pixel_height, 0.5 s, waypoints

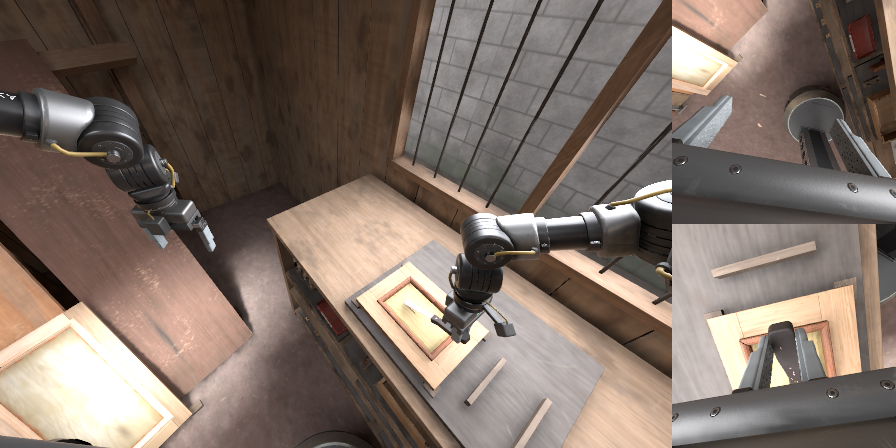R 305 625 251, 12 98 -17, -81 0 -58, 25. L -356 458 393, 0 100 0, 100 0 -8, 110. Base. Camera 758, 0 70 71, 100 0 0

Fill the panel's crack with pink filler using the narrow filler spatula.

R460333127501500500475 L185243301500500500500
